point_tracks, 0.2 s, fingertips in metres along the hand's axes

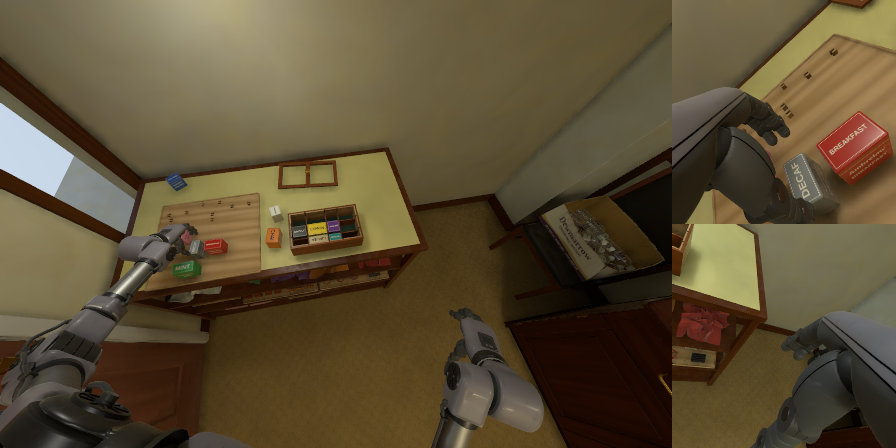R 318 301 610, 0 47 88, 34 -83 45, 96, tips 15 -12 123, 26 105 124, 5 106 125, -16 106 122, -40 102 103. L -573 73 891, 0 47 88, 5 88 -47, 72, tips 15 -4 124, 24 -90 125, 5 -91 125, -11 -40 66, -27 -37 60. Base. Camera 1783, 0 -47 -88
0: (477.9, 332.5, 0.505)
1: (450.7, 358.1, 0.585)
2: (455.3, 312.9, 0.636)
3 thumb: (0.015, -0.012, 0.123)
4 index: (0.026, 0.105, 0.124)
5 middle: (0.005, 0.106, 0.125)
6 ring: (-0.016, 0.106, 0.122)
7 little: (-0.040, 0.102, 0.103)
10: (169.6, 227.9, 0.785)
11: (186.5, 252.6, 0.869)
12: (192.3, 231.1, 0.912)
13 thumb: (0.015, -0.004, 0.124)
14 index: (0.024, -0.090, 0.125)
15 middle: (0.005, -0.091, 0.125)
16 ring: (-0.011, -0.040, 0.066)
17 little: (-0.027, -0.037, 0.060)
base: (0.000, 0.000, 0.000)

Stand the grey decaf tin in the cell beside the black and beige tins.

0: (478.0, 332.4, 0.505)
1: (450.8, 358.0, 0.584)
2: (455.5, 312.9, 0.636)
10: (168.9, 228.8, 0.789)
11: (185.6, 253.3, 0.873)
12: (191.4, 231.9, 0.916)
13 thumb: (0.015, -0.003, 0.124)
14 index: (0.025, -0.090, 0.125)
